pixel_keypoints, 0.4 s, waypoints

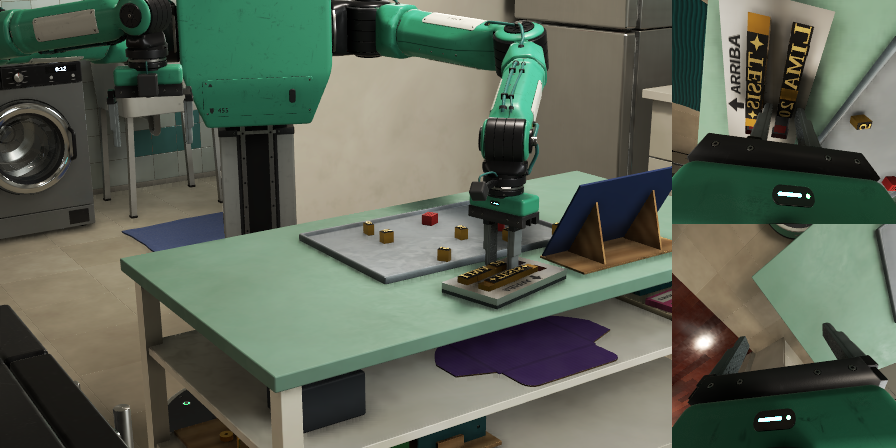R -311 -147 1726, 2 96 29, 99 -6 11, 110. L 279 63 1705, 1 96 29, -70 -20 69, 34. Base. Camera 1450, -2 -96 -29

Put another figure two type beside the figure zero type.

R312265500 L670401497657500499678511495 B500500500
